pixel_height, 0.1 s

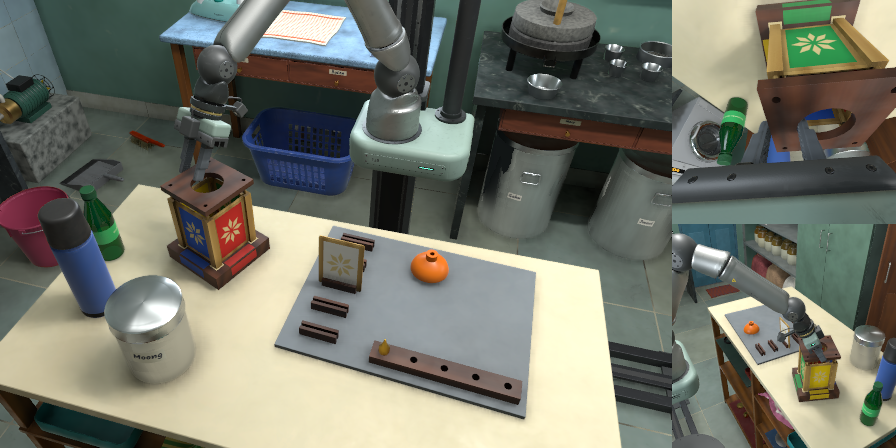R -296 676 900, -30 87 -39, 79 0 -61, 33. Camera 884, 1 67 74, 100 -1 0

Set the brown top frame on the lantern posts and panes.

R191171206500500500467
